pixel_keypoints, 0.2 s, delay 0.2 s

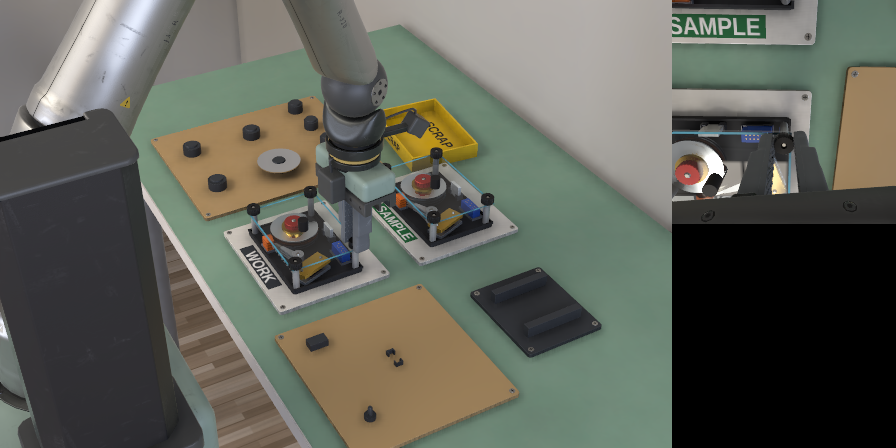R 25 17 1301, 2 80 60, 55 49 -68, 17. Base. Camera 1657, -2 -80 -60

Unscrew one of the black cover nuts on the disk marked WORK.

R519401500509504503528533497 B500500500
